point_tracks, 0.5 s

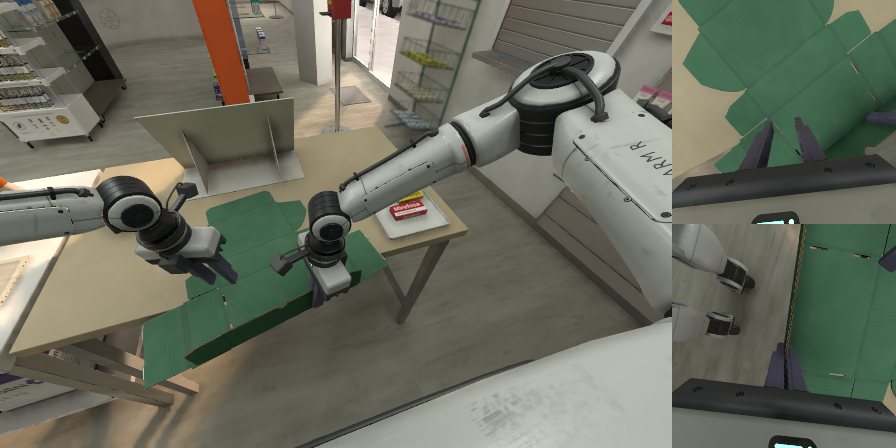R -44 171 556, -13 71 69, -48 -66 58, 3. L -254 119 547, 11 57 82, 99 -5 -9, 40. Base. Head -17 48. Camera 1356, 0 -67 -74
0: (320.3, 267.8, 0.473)
1: (317.9, 302.9, 0.549)
2: (313.6, 294.6, 0.563)
10: (188.6, 250.8, 0.449)
11: (233.6, 276.0, 0.544)
12: (207.9, 276.9, 0.550)
base: (0.000, 0.000, 0.000)
head: (-0.295, 0.839)

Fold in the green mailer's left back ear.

0: (311.8, 265.5, 0.479)
1: (309.7, 299.5, 0.558)
2: (307.7, 291.6, 0.571)
10: (188.5, 250.7, 0.447)
11: (231.6, 274.9, 0.546)
12: (203.9, 283.2, 0.538)
head: (-0.293, 0.836)
